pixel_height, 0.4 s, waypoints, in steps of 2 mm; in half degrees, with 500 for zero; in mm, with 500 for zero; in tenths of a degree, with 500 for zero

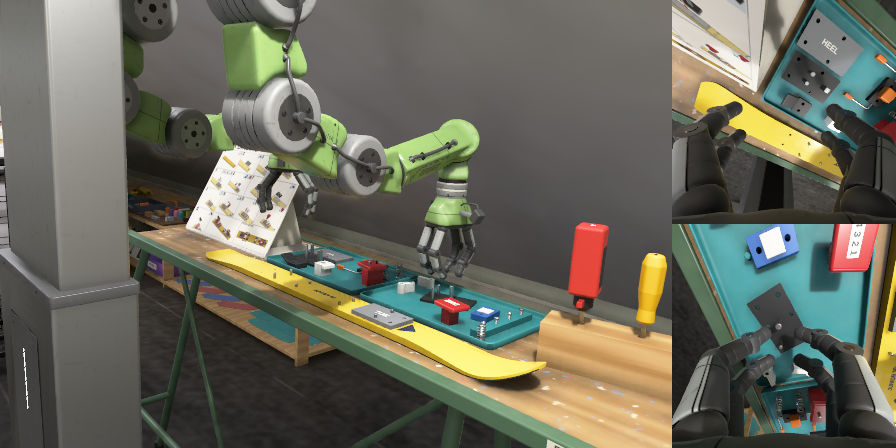R 232 321 1144, -1 100 -1, -86 -1 -51, 25, tips 18 -22 147, 18 19 147, -18 19 147, -18 -19 147. L -107 253 1390, 0 100 0, 94 0 -33, 94, tips 18 55 147, 18 -55 147, -18 -55 147, -18 55 147. Base. Camera 1249, 1 20 98, 100 -4 0

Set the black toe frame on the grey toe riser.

R446268464501495499493t500504499i500494498m500494498r500505498 L286207498500500500501t500500500i500499500m500499500r500500500 B500500500
